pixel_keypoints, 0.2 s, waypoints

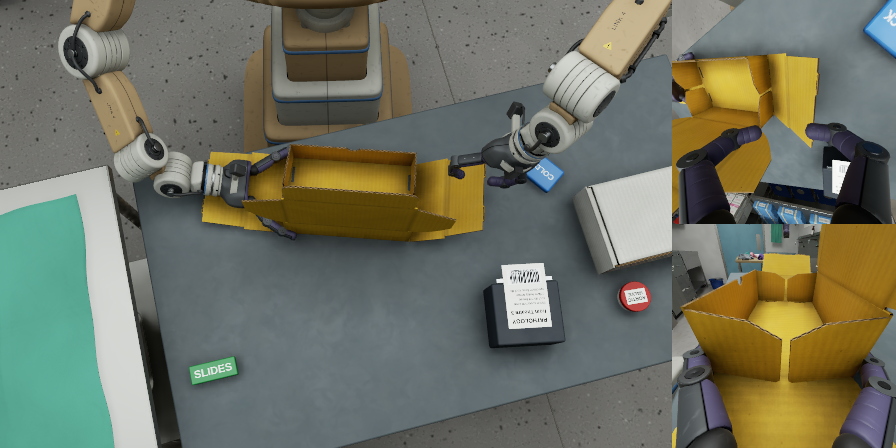R -74 -63 1311, 97 12 21, -7 97 -23, 126, tips 0 -86 139, 0 88 137. L 237 -76 1172, -34 28 90, 94 16 31, 46, tips 0 31 130, 0 -31 130. Base. Camera 1280, 0 -24 -97

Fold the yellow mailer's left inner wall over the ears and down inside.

R399438500t500503501i500498502 L698399506672442506637431504t500501500 B500500500
